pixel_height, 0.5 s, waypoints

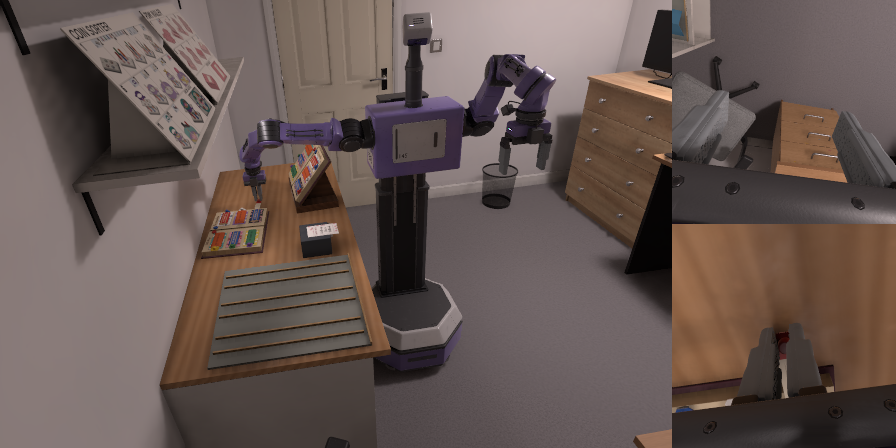R -420 838 1712, 0 100 0, 100 0 7, 12. L 461 473 1043, 0 100 0, 99 0 13, 94. Base. Camera 884, -4 51 86, 100 8 0

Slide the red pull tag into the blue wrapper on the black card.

R257200046500500500498 L521166410 B500500500
